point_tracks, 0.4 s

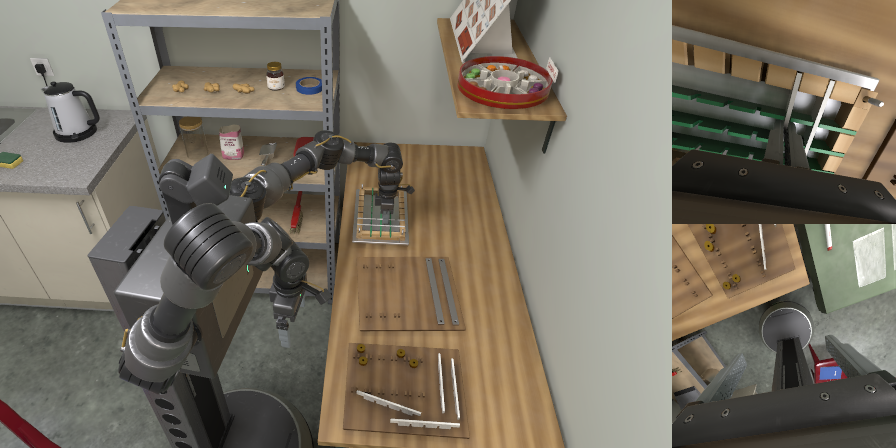R -100 230 1160, 1 75 66, -22 64 -73, 110. L 190 -17 1884, 1 75 66, -8 66 -75, 4. Base. Camera 1268, -1 -75 -66
0: (288.9, 286.7, 1.081)
1: (299.9, 299.7, 1.208)
2: (284.4, 343.5, 1.113)
10: (386.7, 193.6, 1.805)
11: (384.8, 220.6, 1.875)
12: (384.8, 216.5, 1.893)
base: (0.000, 0.000, 0.000)

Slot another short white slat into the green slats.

0: (289.0, 286.5, 1.081)
1: (299.9, 299.6, 1.208)
2: (284.4, 343.3, 1.113)
10: (386.6, 193.9, 1.806)
11: (384.8, 221.9, 1.871)
12: (384.8, 215.6, 1.899)
